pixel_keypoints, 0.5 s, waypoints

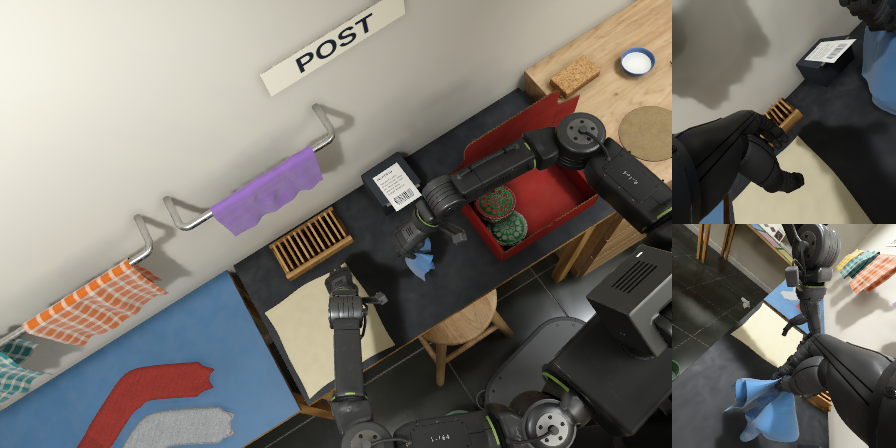R 176 68 1376, 22 38 90, -89 46 2, 0, tips 9 36 105, 18 40 105, 4 46 107, -11 39 102, -24 40 91. L 38 151 1441, 24 32 92, 36 85 -39, 43, tips 12 -12 105, 18 -68 105, 3 -68 105, -11 -67 102, -23 -69 92. Base. Camera 1502, -19 -34 -92

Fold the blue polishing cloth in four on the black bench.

R563521508572546508564552507t505512496i499493497m500493497r500500501l500500500 L503575500521612499510573501t500500500i500500500m500500500r500500500l500500500 B500500500
